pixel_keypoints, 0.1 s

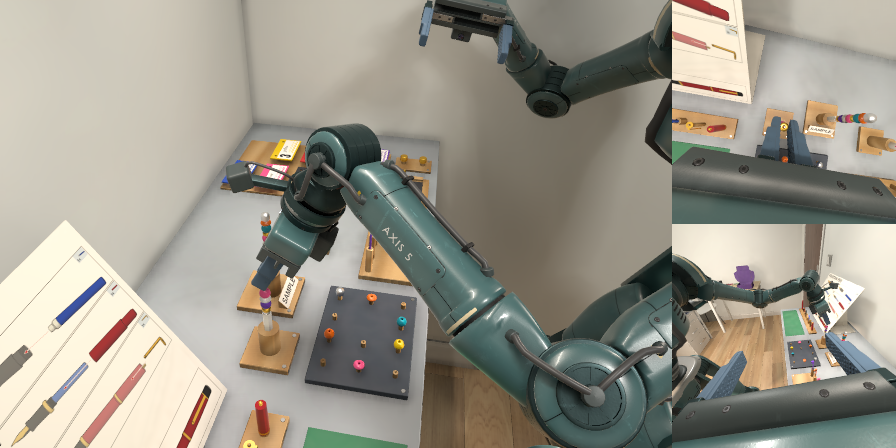R 193 -271 788, -23 78 -58, -97 -24 6, 110. L -89 63 656, -46 64 62, 22 -59 78, 11. Camera 593, 1 -79 -61

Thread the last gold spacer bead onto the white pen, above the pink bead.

L469495513432576505427593519
